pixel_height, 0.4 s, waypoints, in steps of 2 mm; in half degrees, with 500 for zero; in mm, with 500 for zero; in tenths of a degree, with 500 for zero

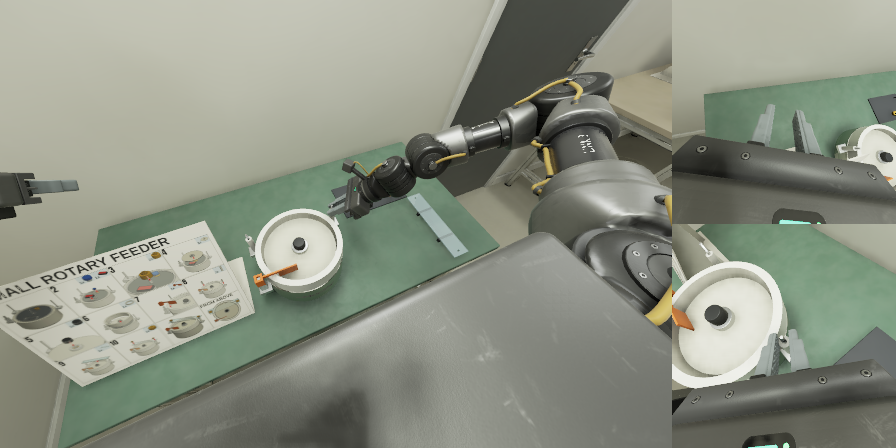R -10 518 399, -71 70 8, 11 0 99, 15. L -517 307 292, -1 68 73, 100 0 1, 27. Base. Camera 1475, 0 83 56, 100 0 0

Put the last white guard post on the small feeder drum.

R332208478500500500512 L058185584
